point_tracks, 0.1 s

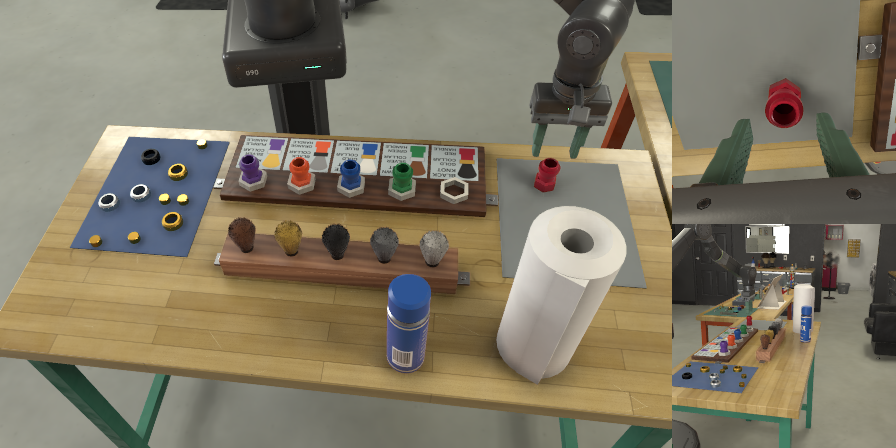R 374 -128 986, 6 63 77, -99 -7 14, 51. Camera 1566, -6 -64 -77
0: (572.3, 90.9, 0.894)
1: (576.2, 148.9, 0.982)
2: (532.9, 146.8, 0.991)

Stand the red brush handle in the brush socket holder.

0: (569.8, 97.9, 0.903)
1: (574.0, 154.7, 0.991)
2: (531.1, 152.6, 1.001)
